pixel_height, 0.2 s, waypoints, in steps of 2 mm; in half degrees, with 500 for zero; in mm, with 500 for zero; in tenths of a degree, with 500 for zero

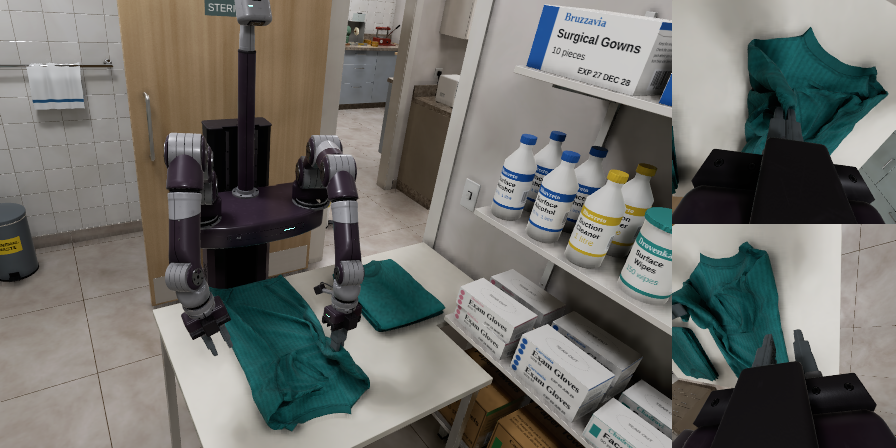R -195 825 835, 31 95 9, -82 31 -47, 28. L 97 890 936, -3 99 -10, -79 -9 -61, 4. Base. Camera 1815, 5 48 87, 99 -10 0

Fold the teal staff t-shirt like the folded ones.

R220344495 L328349458500490503498 B500500500
